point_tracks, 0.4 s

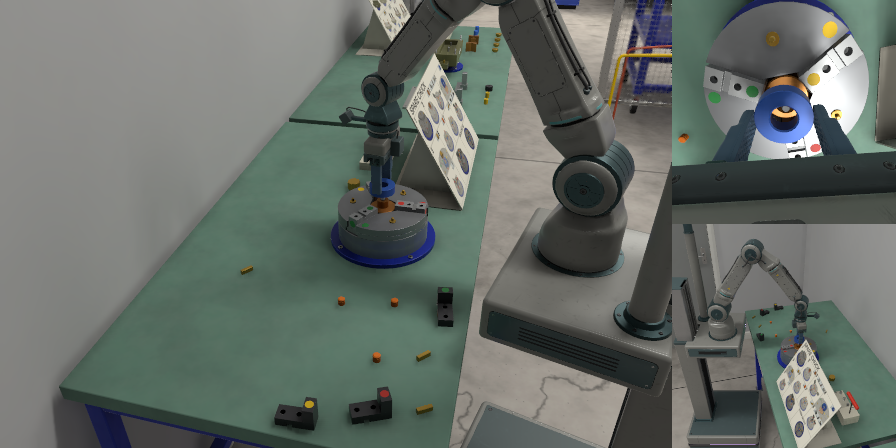R 104 -95 1387, 3 84 54, 39 -51 77, 57. Base. Camera 1679, -4 -84 -55
0: (381.3, 132.4, 1.322)
1: (375.1, 188.9, 1.358)
2: (386.4, 173.4, 1.417)
base: (0.000, 0.000, 0.000)

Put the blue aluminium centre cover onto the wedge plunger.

0: (382.1, 133.5, 1.325)
1: (376.8, 188.8, 1.365)
2: (386.5, 175.2, 1.416)
